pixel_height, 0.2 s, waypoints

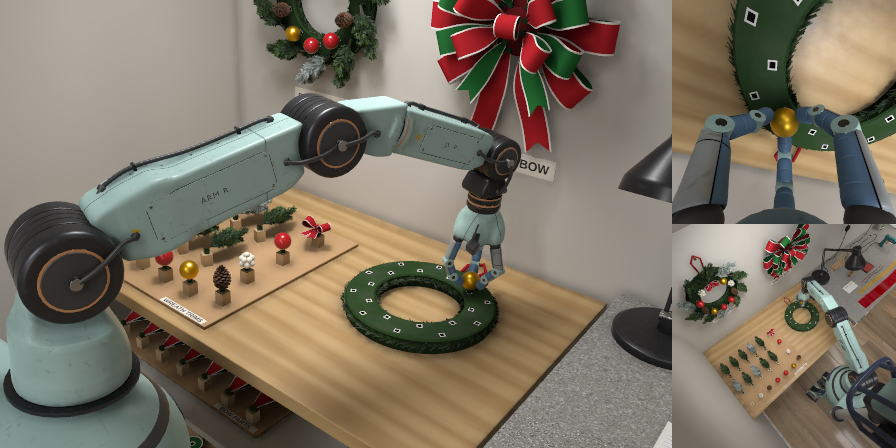R 275 630 1091, -1 100 5, -66 -4 75, 28, tips 0 -21 145, 19 12 146, -18 12 145. Base. Camera 690, 1 43 90, 100 -3 0

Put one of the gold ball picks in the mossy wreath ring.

R471276061500500500503t500497500i502501500m497501500 B500500500
